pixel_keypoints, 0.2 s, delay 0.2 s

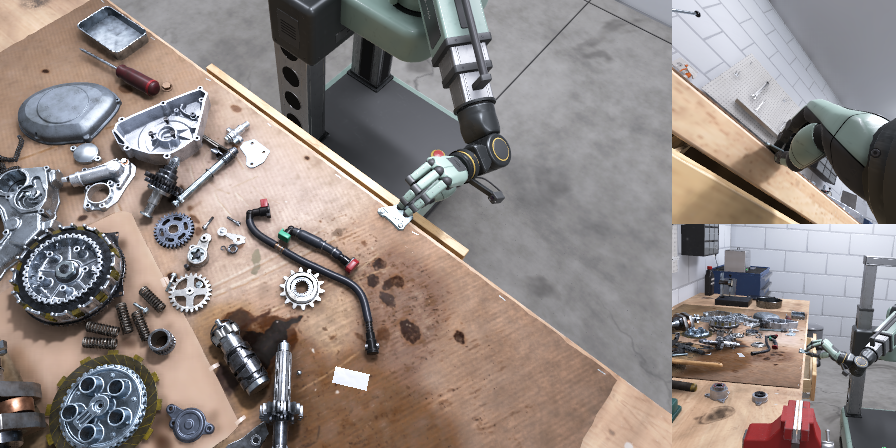R 125 -27 845, -79 61 1, -19 -23 -96, 0, tips 15 37 124, 23 53 125, 6 52 125, -10 40 64. Camera 1535, 3 -47 -88

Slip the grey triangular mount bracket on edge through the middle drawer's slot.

R629398470574465480574459473t502513496i499494498m500493497r500500495
